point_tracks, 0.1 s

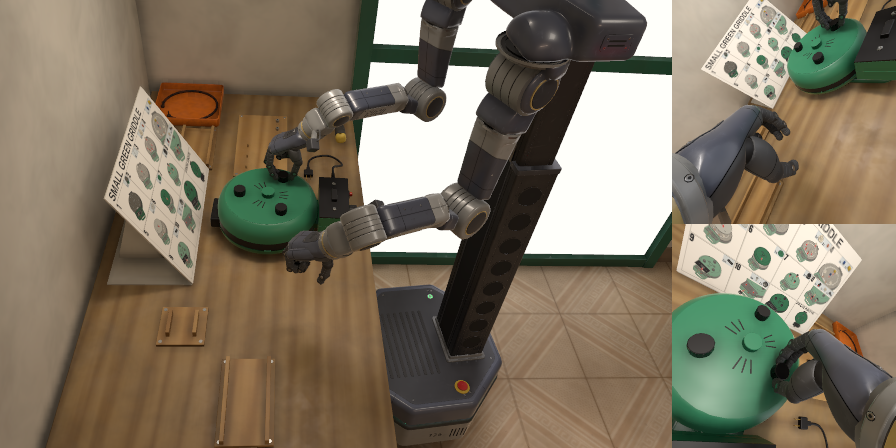R -132 -125 1518, -8 72 69, -98 -18 8, 20, tips 15 28 124, 24 64 125, 6 64 125, -10 42 56, -22 42 51. L -54 98 1236, -8 72 69, 82 44 -36, 41, tips 15 -19 125, 24 -74 125, 6 -75 125, -10 -40 66, -21 -39 59. Base. Camera 1092, 8 -72 -69
0: (283.3, 134.2, 1.436)
1: (290.3, 174.9, 1.516)
2: (274.6, 172.0, 1.520)
3: (0.015, 0.028, 0.124)
4: (0.024, 0.064, 0.125)
5: (0.006, 0.064, 0.125)
6: (-0.010, 0.042, 0.056)
7: (-0.022, 0.042, 0.051)
10: (311.8, 229.0, 1.153)
11: (320.6, 277.8, 1.225)
12: (296.8, 263.9, 1.247)
13: (0.015, -0.019, 0.125)
14: (0.024, -0.074, 0.125)
15: (0.006, -0.075, 0.125)
16: (-0.010, -0.040, 0.066)
17: (-0.021, -0.039, 0.059)
base: (0.000, 0.000, 0.000)

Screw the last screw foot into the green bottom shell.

0: (283.3, 134.8, 1.435)
1: (286.3, 175.9, 1.513)
2: (278.6, 171.5, 1.523)
3: (0.016, 0.037, 0.121)
4: (0.023, 0.057, 0.123)
5: (0.006, 0.059, 0.123)
6: (-0.011, 0.043, 0.056)
10: (312.0, 229.0, 1.153)
11: (320.8, 277.7, 1.225)
12: (296.9, 263.8, 1.247)
13: (0.015, -0.019, 0.124)
14: (0.024, -0.075, 0.125)
15: (0.006, -0.074, 0.126)
17: (-0.021, -0.039, 0.060)
